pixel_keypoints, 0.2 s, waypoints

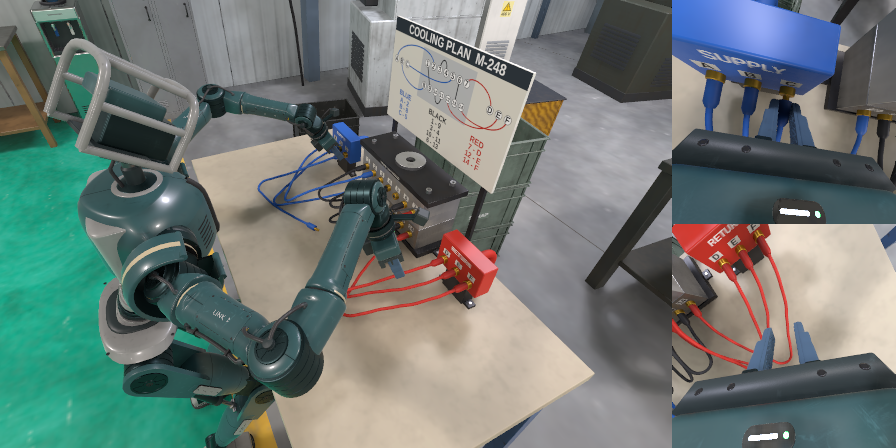R 130 90 797, 38 66 65, 11 66 -74, 28. L 9 -248 1336, 51 45 73, 42 61 -67, 16. Base. Camera 808, 1 -75 -67

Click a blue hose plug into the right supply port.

R542507501 L487363503506397506502393498 B500500500
